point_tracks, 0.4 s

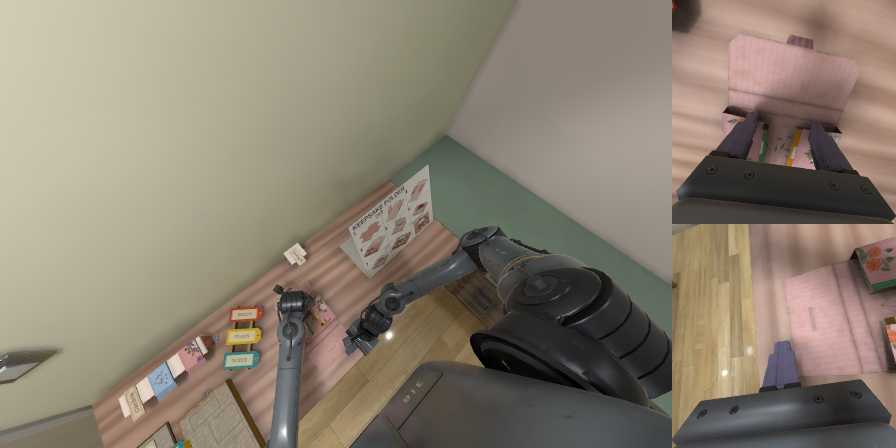R 50 444 790, -38 76 52, -67 -62 42, 0. L -123 322 839, 0 44 90, 74 -60 29, 72. Base. Camera 923, 0 -44 -90
0: (364.4, 331.6, 0.727)
1: (351.1, 351.5, 0.786)
2: (347.1, 346.6, 0.794)
10: (297.4, 305.7, 0.732)
11: (311.7, 300.4, 0.853)
12: (292.4, 317.9, 0.826)
base: (0.000, 0.000, 0.000)

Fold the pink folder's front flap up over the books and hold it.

0: (363.0, 331.7, 0.727)
1: (349.5, 351.4, 0.786)
2: (345.6, 346.4, 0.794)
10: (297.4, 307.0, 0.737)
11: (311.6, 301.7, 0.859)
12: (292.4, 319.2, 0.832)
